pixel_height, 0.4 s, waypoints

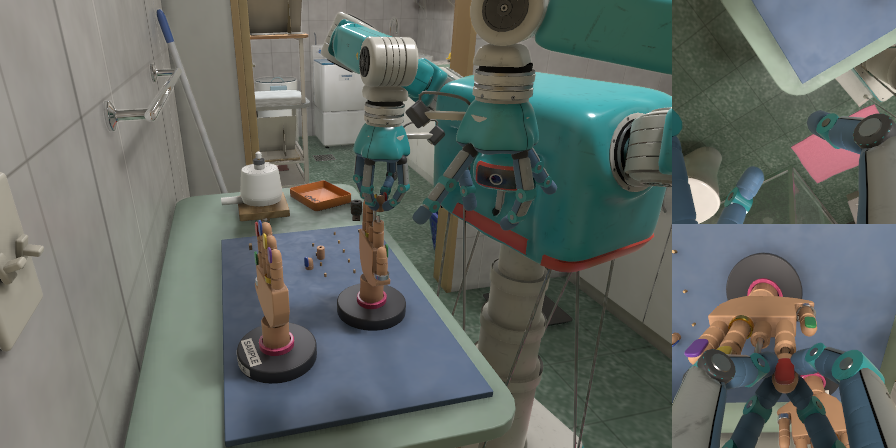R 63 286 718, -5 100 -1, -55 -3 -84, 10, tips 0 -14 122, 15 0 122, 0 10 122, -9 0 122. L 173 217 514, 1 100 0, -43 0 90, 47, tips 0 30 123, 95 0 110, 0 -30 123, -95 0 110. Base. Camera 526, -1 41 91, 100 1 0

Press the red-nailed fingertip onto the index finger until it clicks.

R376205234501501498490t499514492i481497489m498481488r515498491 L487209309500500500501t500500500i502500498m500500500r499500499 B500500500
